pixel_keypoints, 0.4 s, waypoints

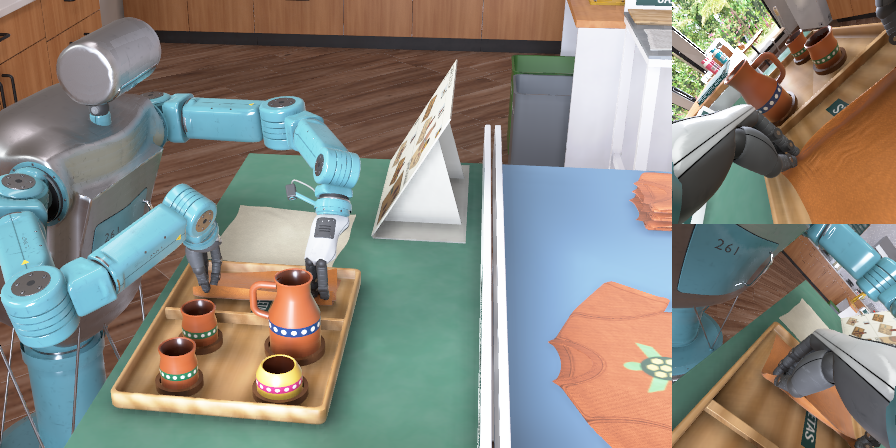R -234 109 1696, 1 90 43, 14 -42 89, 0, tips 13 45 123, 20 55 126, 4 61 123. L -29 121 1668, 0 90 43, 15 -42 89, 0, tips 15 -37 124, 25 -45 124, 4 -46 125. Base. Camera 866, -1 -90 -43

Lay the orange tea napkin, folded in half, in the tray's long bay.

R361515488364612486368599491t502488501i501506499m500505502 L479526488482612490480624487t501504500i497486502m500486501 B500500500
